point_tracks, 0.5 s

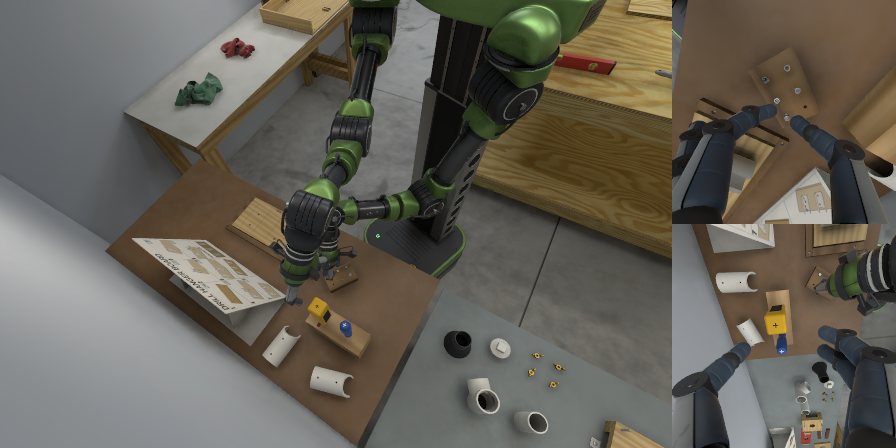R -62 145 768, 12 51 85, 55 -75 37, 74, tips 0 -46 145, 12 45 147, -12 45 147. L -9 145 1052, 11 49 86, -13 87 -48, 51, tips 0 16 146, 12 -16 147, -12 -89 139. Base. Camera 1907, -11 -50 -86
0: (298.5, 263.9, 0.665)
1: (297.4, 300.3, 0.750)
2: (320.4, 268.1, 0.785)
3: (0.000, -0.046, 0.145)
4: (0.012, 0.045, 0.147)
5: (-0.012, 0.045, 0.147)
10: (327.3, 252.0, 0.948)
11: (330.7, 277.6, 1.035)
12: (333.7, 257.3, 1.069)
13: (0.000, 0.016, 0.146)
14: (0.012, -0.016, 0.147)
15: (-0.012, -0.089, 0.139)
base: (0.000, 0.000, 0.000)

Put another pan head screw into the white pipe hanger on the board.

0: (298.6, 263.8, 0.665)
1: (297.3, 300.4, 0.750)
2: (320.4, 268.0, 0.785)
10: (333.6, 260.7, 0.955)
11: (336.5, 285.6, 1.041)
12: (339.3, 265.2, 1.075)
13: (0.000, 0.016, 0.145)
